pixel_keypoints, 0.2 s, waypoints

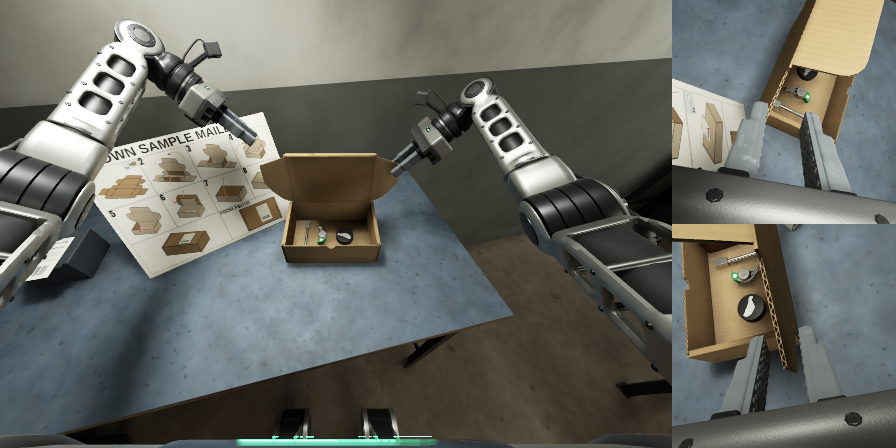R 150 -141 561, -67 52 53, 0 -71 70, 24. L -190 -193 494, 68 48 56, 20 61 -77, 27. Base. Head 0 49. Camera 518, 0 -66 -75

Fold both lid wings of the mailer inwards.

R602362500 L348307537399378526405365530 B500500500 E501500
